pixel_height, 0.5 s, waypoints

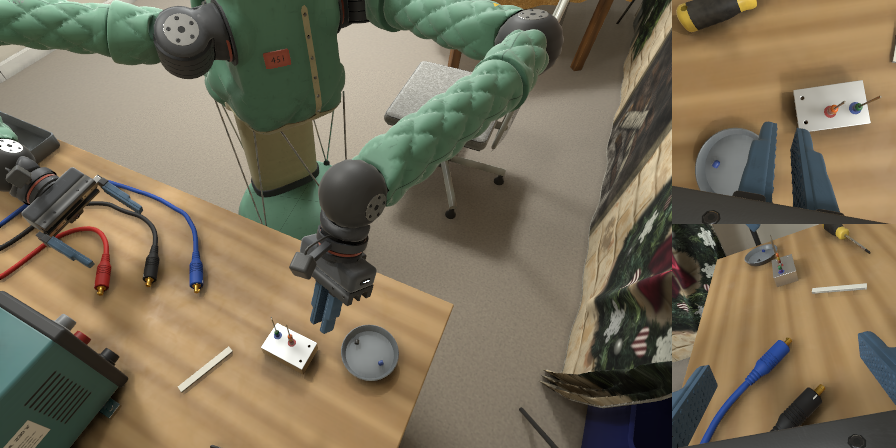R -408 574 436, 82 42 -40, -47 8 -88, 110. L -42 591 277, -23 88 -42, -66 17 73, 13. Camera 704, -3 79 61, 100 4 0

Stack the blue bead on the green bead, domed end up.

R110232130500500500500 L355336088544516447500
